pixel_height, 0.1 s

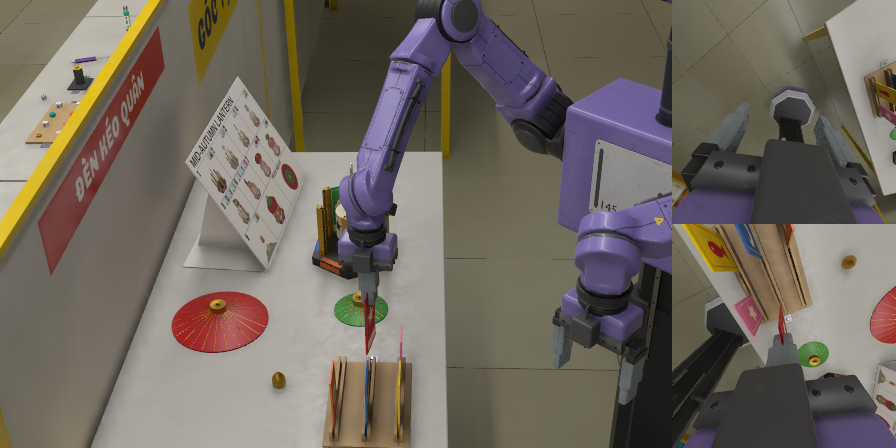R 8 1063 1425, -1 100 -1, -96 0 27, 2. L 305 912 1026, 0 100 0, -69 0 73, 94. Base. Camera 1239, -3 54 84, 100 5 0

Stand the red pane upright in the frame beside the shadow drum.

R371263204501546499498 L593373327500500500500 B500500500
